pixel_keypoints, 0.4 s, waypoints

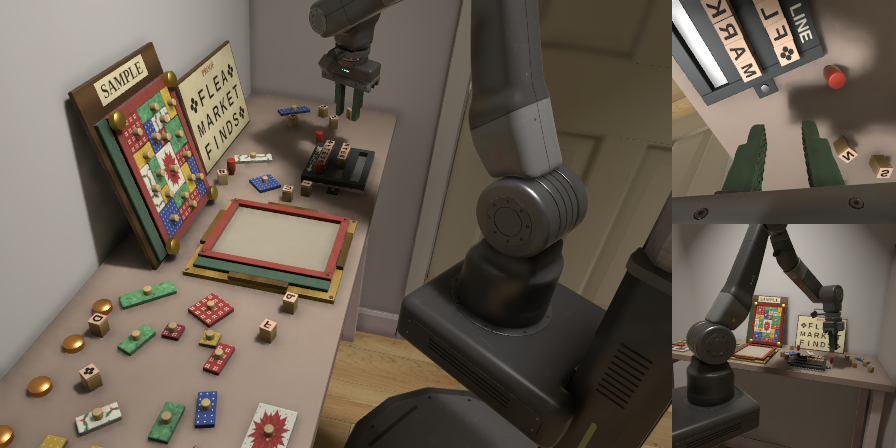R 25 -240 1168, -5 72 69, -86 -38 33, 27. Camera 575, 7 -81 -58

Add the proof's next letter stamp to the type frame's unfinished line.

R521229623521309601510298611
